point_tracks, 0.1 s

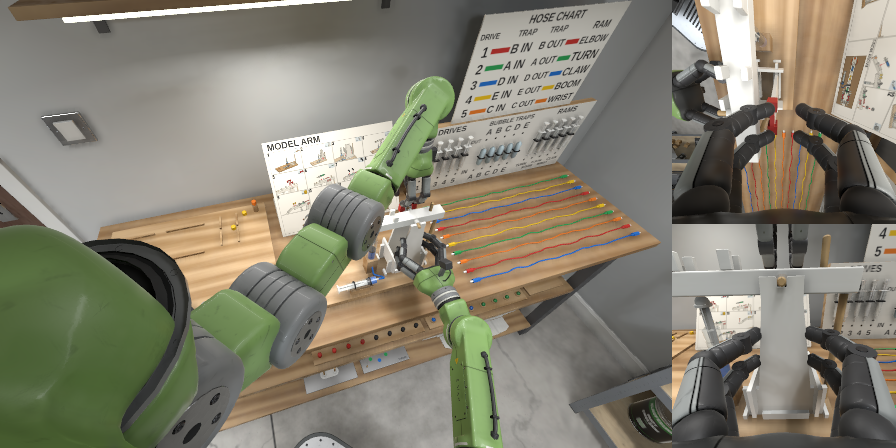R 204 51 791, -28 -72 63, 96 -22 18, 45, tips 19 -31 146, 18 30 145, -18 35 146, -18 -35 147. L 181 -72 770, 1 66 75, -28 -72 64, 22, tips 18 20 147, 18 -18 146, -18 -18 146, -18 20 147. Base. Head 29 49. Camera 773, 0 -66 -75
0: (435.0, 281.0, 0.715)
1: (401.2, 245.4, 0.785)
2: (423.5, 239.8, 0.797)
3: (0.019, -0.031, 0.146)
4: (0.018, 0.030, 0.145)
5: (-0.018, 0.035, 0.146)
6: (-0.018, -0.035, 0.147)
10: (414.7, 156.0, 0.680)
11: (402.2, 189.5, 0.784)
12: (409.4, 200.3, 0.757)
13: (0.018, 0.020, 0.147)
14: (0.018, -0.018, 0.146)
15: (-0.018, -0.018, 0.146)
16: (-0.018, 0.020, 0.147)
base: (0.000, 0.000, 0.000)
head: (0.501, 0.848)

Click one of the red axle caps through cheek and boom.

0: (435.0, 280.9, 0.715)
1: (403.8, 244.7, 0.787)
2: (420.9, 240.4, 0.796)
3: (0.019, -0.021, 0.143)
4: (0.018, 0.012, 0.141)
5: (-0.018, 0.012, 0.140)
6: (-0.018, -0.012, 0.141)
10: (414.1, 159.4, 0.688)
11: (401.1, 191.6, 0.793)
12: (408.9, 203.6, 0.763)
14: (0.018, -0.023, 0.147)
15: (-0.018, -0.022, 0.147)
head: (0.503, 0.848)
